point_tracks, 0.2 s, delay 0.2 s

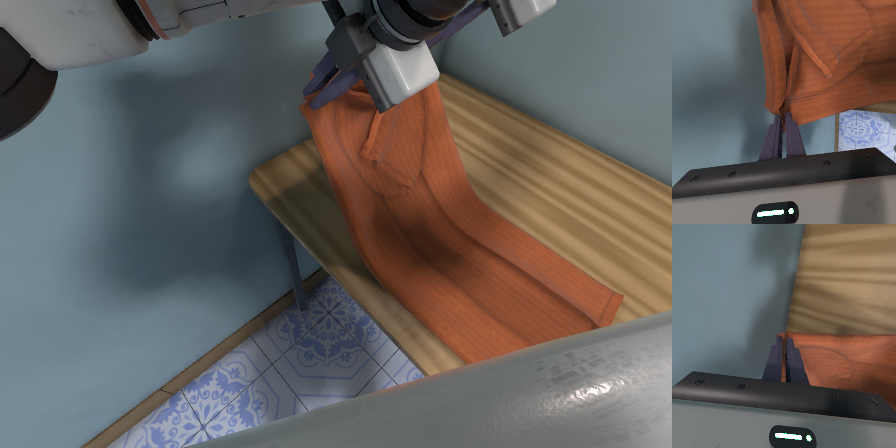R 146 -298 506, -44 5 90, 51 84 20, 7. L -24 -170 415, -44 4 90, 51 84 21, 7. Base. Head -14 54. Camera 1317, 0 -58 -81
0: (492.3, -18.2, 0.399)
1: (422.2, 29.1, 0.504)
2: (429.8, 45.1, 0.509)
10: (364.5, 43.2, 0.307)
11: (321.9, 102.8, 0.418)
12: (311.3, 83.9, 0.412)
base: (0.000, 0.000, 0.000)
head: (-0.249, 0.950)

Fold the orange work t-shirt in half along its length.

0: (491.6, -18.5, 0.398)
1: (421.5, 28.6, 0.503)
2: (429.0, 44.6, 0.509)
10: (364.5, 42.0, 0.306)
11: (321.3, 101.8, 0.417)
12: (310.7, 82.9, 0.411)
